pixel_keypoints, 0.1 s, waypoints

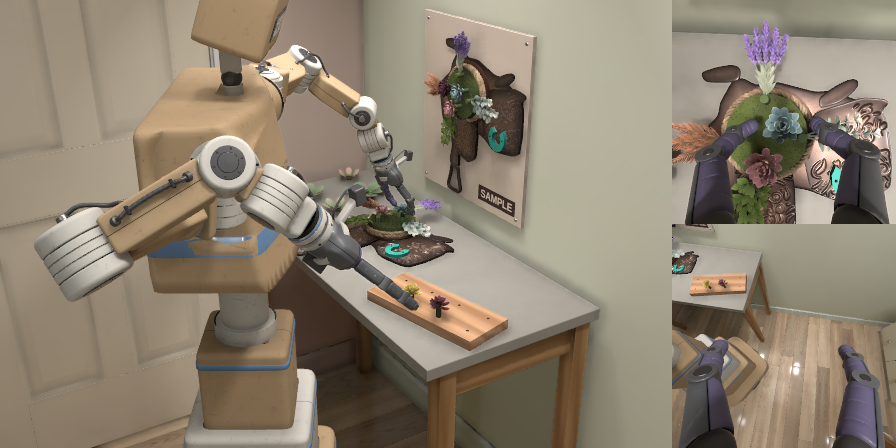R 57 82 1186, 57 48 67, 58 34 -74, 126, tips 0 -74 146, 0 74 147. L 180 -48 2259, 37 73 58, 55 33 -76, 60, tips 0 39 146, 0 -38 147. Base. Camera 983, -3 -91 -42

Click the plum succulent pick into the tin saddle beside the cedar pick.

R491525500509556500571615500 L550416497575474496555459498t500501500i500500500 B500500500
